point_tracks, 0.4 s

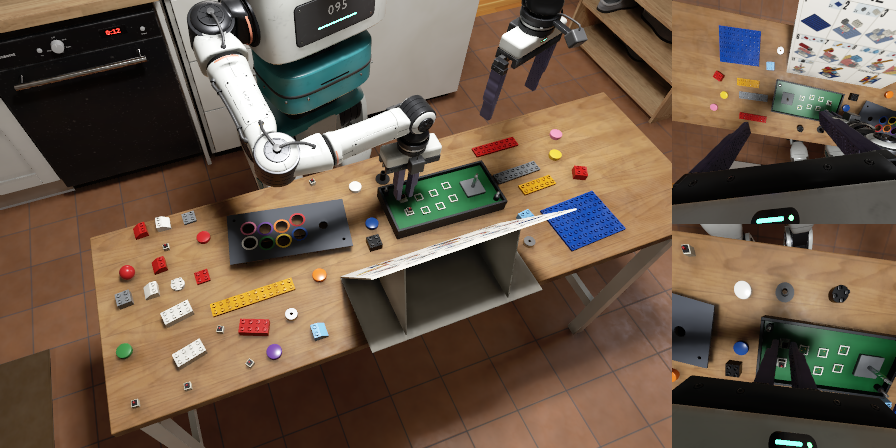R 165 -78 1237, 1 55 83, 95 -26 17, 20. L 357 -260 1037, 1 55 83, -78 52 -34, 128. Base. Camera 1046, -1 -55 -83
0: (408.0, 158.8, 1.137)
1: (394.8, 193.2, 1.233)
2: (410.0, 189.1, 1.240)
10: (526.8, 47.2, 0.937)
11: (484.1, 112.5, 1.012)
12: (532.2, 81.3, 1.062)
base: (0.000, 0.000, 0.000)

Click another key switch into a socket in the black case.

0: (387.6, 161.7, 1.085)
1: (374.7, 197.4, 1.181)
2: (392.1, 193.3, 1.188)
10: (526.8, 47.0, 0.938)
11: (496.2, 118.8, 1.002)
12: (520.3, 75.4, 1.073)
